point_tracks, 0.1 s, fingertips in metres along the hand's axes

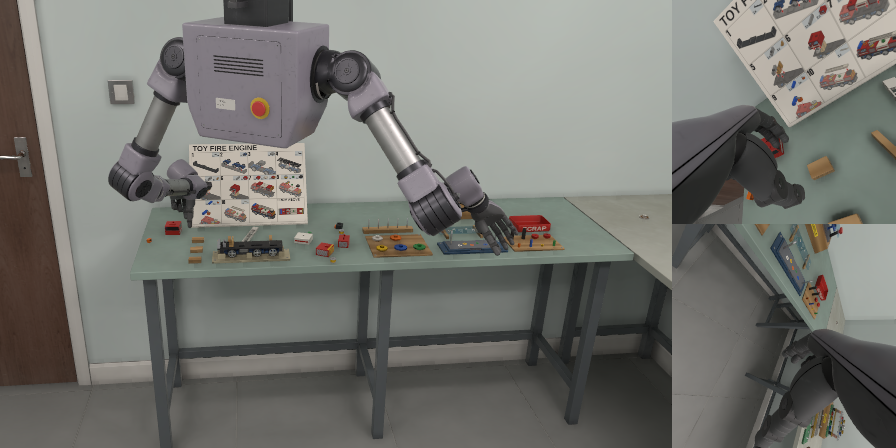R 442 68 1770, 45 88 -11, 34 -6 94, 96, tips 15 -12 123, 26 105 124, 5 106 125, -16 106 122, -40 102 103. L -493 -15 2195, -2 92 38, 25 37 -89, 63, tips 15 -8 124, 24 -85 125, 5 -87 125, -11 -40 66, -27 -38 59. Base. Camera 934, 2 -92 -39
0: (477.0, 209.1, 1.783)
1: (495.7, 250.3, 1.716)
2: (500.4, 246.1, 1.825)
3 thumb: (0.015, -0.012, 0.123)
4 index: (0.026, 0.105, 0.124)
5 middle: (0.005, 0.106, 0.125)
6 ring: (-0.016, 0.106, 0.122)
7 little: (-0.040, 0.102, 0.103)
10: (185.9, 184.6, 2.149)
11: (188.8, 223.0, 2.158)
12: (187.7, 213.9, 2.232)
13 thumb: (0.015, -0.008, 0.124)
14 index: (0.024, -0.085, 0.125)
15 middle: (0.005, -0.087, 0.125)
16 ring: (-0.011, -0.040, 0.066)
17 little: (-0.027, -0.038, 0.059)
base: (0.000, 0.000, 0.000)

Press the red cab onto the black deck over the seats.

0: (477.0, 209.1, 1.783)
1: (495.8, 250.3, 1.716)
2: (500.5, 246.2, 1.824)
10: (176.4, 181.8, 2.189)
11: (178.0, 219.0, 2.203)
12: (179.5, 210.9, 2.269)
13 thumb: (0.015, -0.014, 0.124)
14 index: (0.024, -0.083, 0.125)
15 middle: (0.005, -0.084, 0.125)
